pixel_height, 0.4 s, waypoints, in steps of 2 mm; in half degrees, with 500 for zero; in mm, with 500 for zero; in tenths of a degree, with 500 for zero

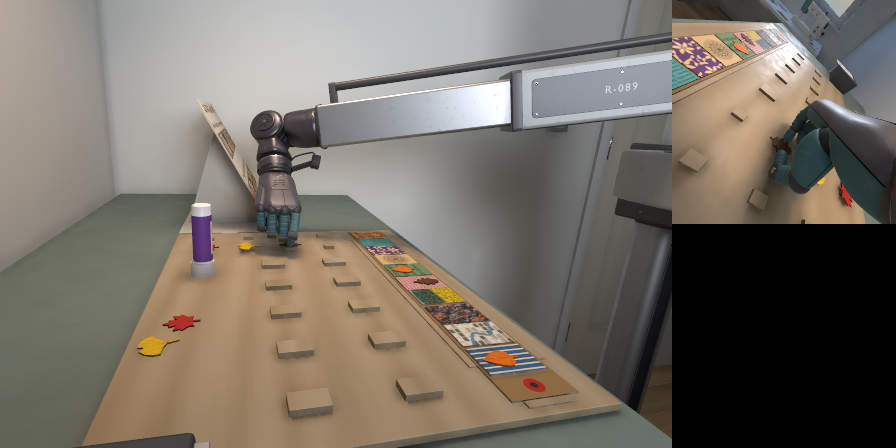R -77 228 673, 1 100 -3, 26 -3 -96, 2, tips 18 31 104, 19 61 104, 6 35 83, -9 30 75, -17 31 66. Base. Camera 1100, 1 26 97, 100 -5 0

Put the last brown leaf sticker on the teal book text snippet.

R286245438500500500499t500504498i501495498m501498493r500498494l501499495 B500500500
